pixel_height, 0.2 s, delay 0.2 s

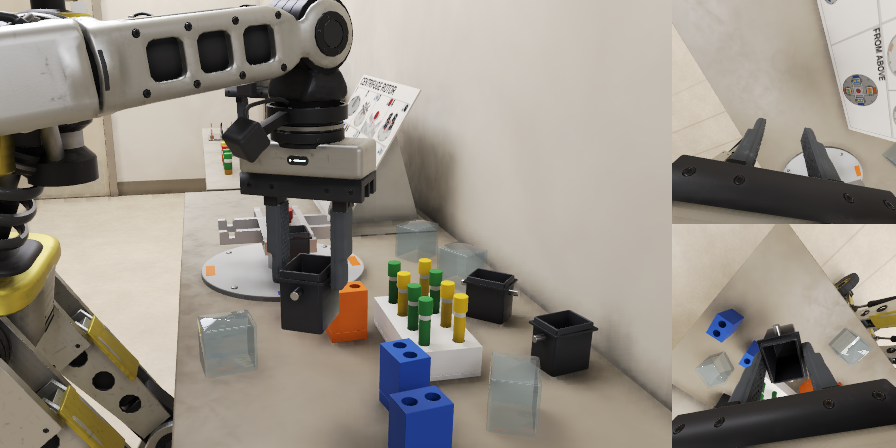R -24 212 576, 0 100 0, -95 1 32, 45. L -151 196 1289, 0 100 0, 91 0 -40, 46. Base. Camera 367, 0 28 96, 100 0 0

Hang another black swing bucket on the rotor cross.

R304222170501484501490 L257134171 B500500500
